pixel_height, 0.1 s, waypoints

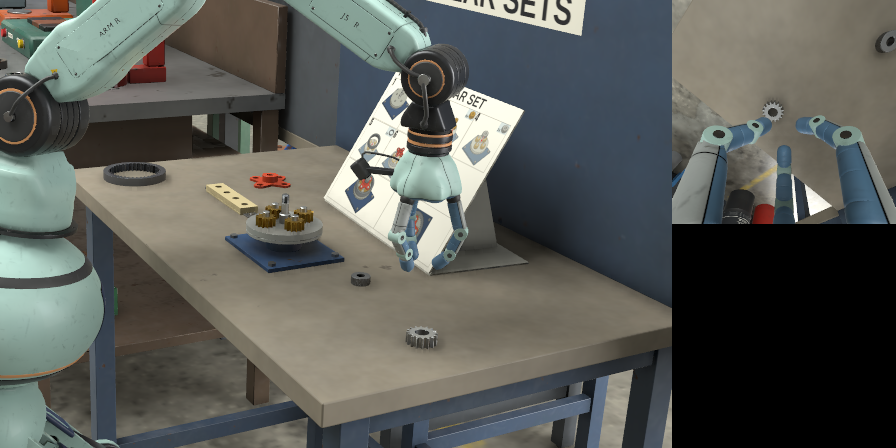R 139 502 1383, -1 100 0, 67 0 74, 33, tips 0 -25 147, 21 12 147, -21 13 146. Base. Camera 619, 2 32 95, 100 -5 0

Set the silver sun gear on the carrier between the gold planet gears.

R428296069500501499499i500500500m500500500 B500500500
